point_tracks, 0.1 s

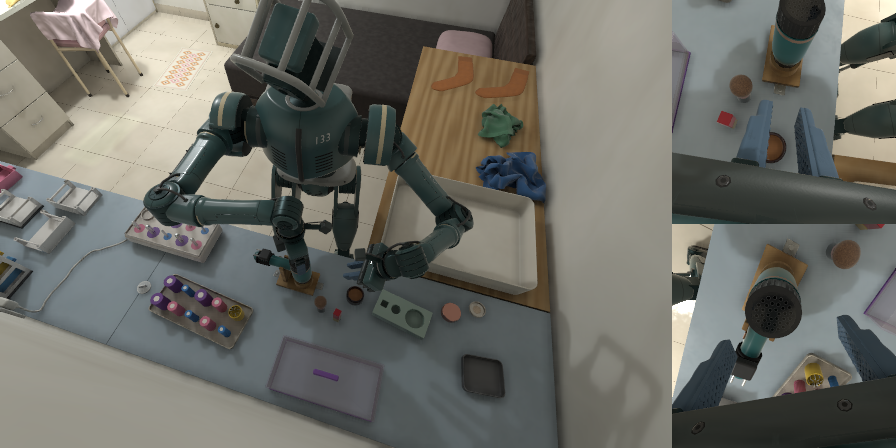R -111 87 858, -3 53 85, 37 79 -48, 90. L 39 126 838, -61 22 77, 33 -81 49, 22. Base. Camera 1005, 1 -52 -85
0: (290.6, 232.6, 0.756)
1: (288.6, 238.3, 0.884)
2: (301.0, 272.0, 0.831)
10: (381.6, 264.8, 0.746)
11: (351.7, 263.3, 0.848)
12: (347.0, 276.9, 0.828)
base: (0.000, 0.000, 0.000)

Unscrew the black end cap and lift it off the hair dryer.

0: (292.4, 233.9, 0.772)
1: (290.8, 241.1, 0.897)
2: (301.8, 270.6, 0.850)
10: (381.6, 264.9, 0.746)
11: (351.8, 263.3, 0.848)
12: (347.0, 277.0, 0.828)
